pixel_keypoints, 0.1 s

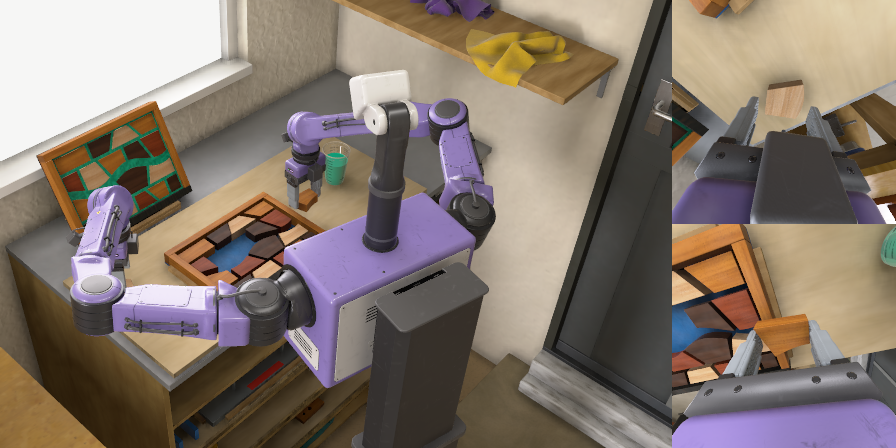R -79 -70 2150, -4 75 66, 72 -43 54, 65. L -489 118 1935, -5 76 65, 10 65 -75, 70. Base. Camera 1457, 5 -75 -65

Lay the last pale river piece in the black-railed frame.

R439419479426486480449466480 L280517500 B500500500
